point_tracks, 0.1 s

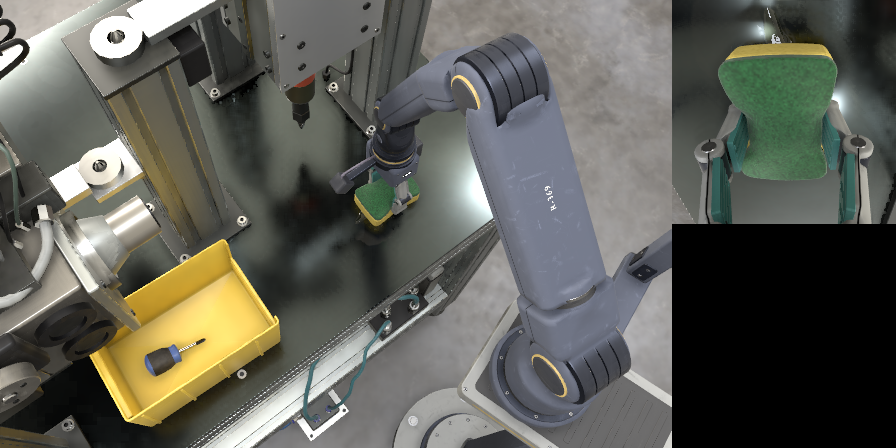R 86 -53 1088, 1 43 90, -58 -73 36, 50. Camera 1008, 3 -37 -93
0: (391.5, 152.8, 0.980)
1: (399.7, 206.4, 1.075)
2: (374.2, 176.2, 1.101)

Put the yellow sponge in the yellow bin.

0: (377.7, 159.1, 0.977)
1: (386.7, 211.7, 1.073)
2: (362.0, 181.8, 1.098)
